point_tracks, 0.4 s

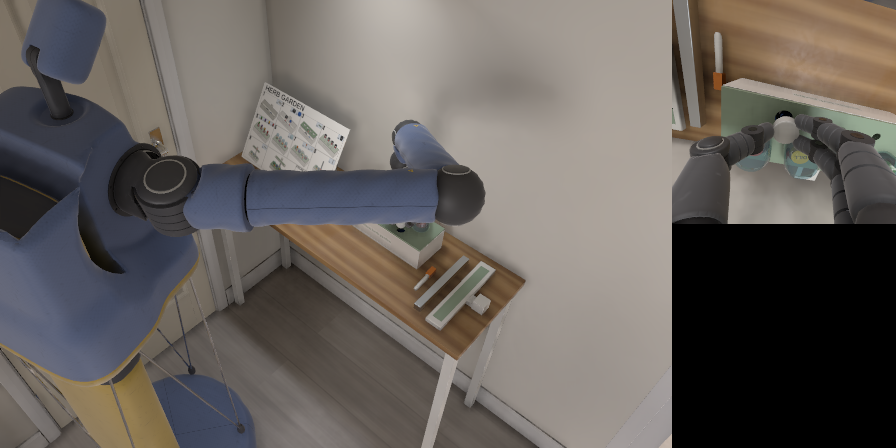R 207 -15 1827, 7 60 80, -83 -41 38, 24, tips 0 -24 176, 15 23 178, -15 23 178. Base. Camera 1441, 0 -69 -72
0: (401.7, 193.8, 1.732)
1: (407.1, 221.2, 1.819)
2: (394.9, 215.5, 1.836)
3: (0.000, -0.024, 0.176)
4: (0.015, 0.023, 0.178)
5: (-0.015, 0.023, 0.178)
base: (0.000, 0.000, 0.000)

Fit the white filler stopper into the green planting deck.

0: (402.2, 198.3, 1.742)
1: (405.4, 224.4, 1.833)
2: (397.3, 220.6, 1.844)
3: (0.000, -0.010, 0.171)
4: (0.015, 0.013, 0.174)
5: (-0.015, 0.012, 0.174)
